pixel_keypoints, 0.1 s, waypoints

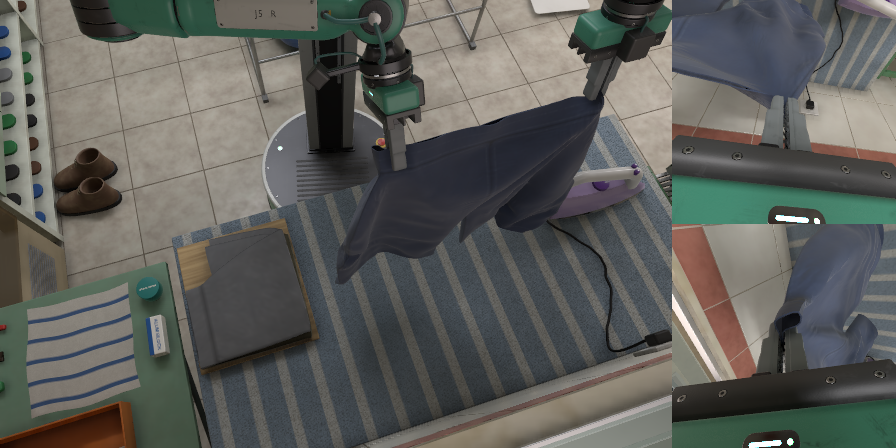R 89 -94 726, 18 82 55, -23 -51 83, 4. L 386 -201 739, 8 60 80, 96 -27 10, 3. Base. Camera 2037, -1 -38 -93

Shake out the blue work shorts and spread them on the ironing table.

R550200376564347383557337392 L823112375794221393776228391 B500500500
